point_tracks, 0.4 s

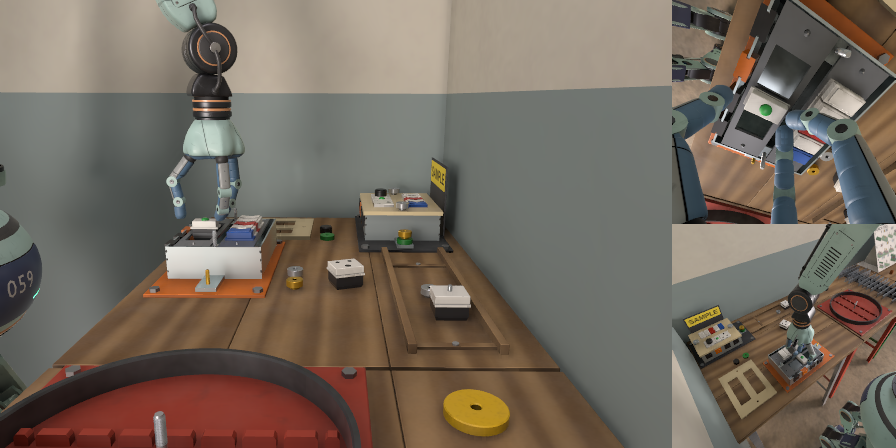R -195 -21 834, -1 97 25, 100 1 -1, 38, tips 0 -60 146, 9 6 146, -9 6 146. Base. Camera 271, 0 -97 -24
0: (212.7, 136.4, 0.804)
1: (199.1, 210.0, 0.834)
2: (234.1, 210.3, 0.834)
3: (0.000, -0.060, 0.146)
4: (0.009, 0.006, 0.146)
5: (-0.009, 0.006, 0.146)
base: (0.000, 0.000, 0.000)

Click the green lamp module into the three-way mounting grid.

0: (196.4, 134.0, 0.803)
1: (183.5, 207.8, 0.833)
2: (218.3, 208.1, 0.833)
4: (0.009, 0.005, 0.146)
5: (-0.009, 0.005, 0.145)
